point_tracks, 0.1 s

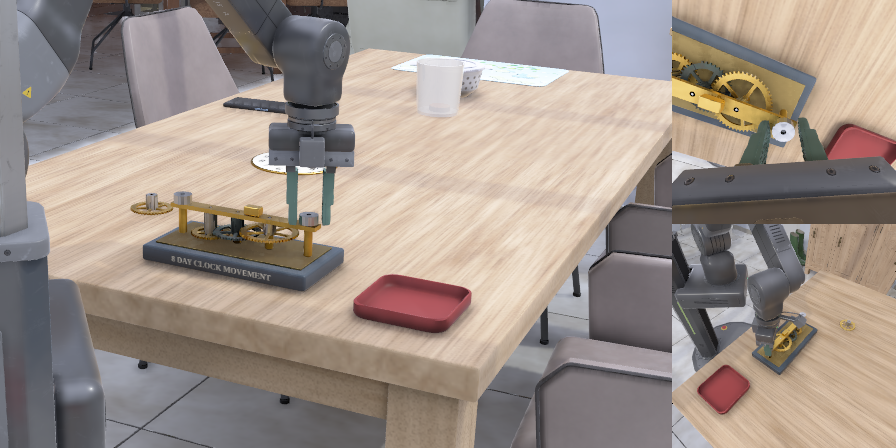R -35 -12 1497, -3 95 31, 100 2 6, 33. Base. Camera 1301, 4 -95 -31
0: (310.8, 126.2, 1.460)
1: (288.6, 213.5, 1.496)
2: (328.3, 214.2, 1.499)
base: (0.000, 0.000, 0.000)

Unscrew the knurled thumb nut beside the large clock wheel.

0: (310.9, 126.2, 1.460)
1: (290.6, 211.0, 1.507)
2: (326.9, 216.8, 1.488)
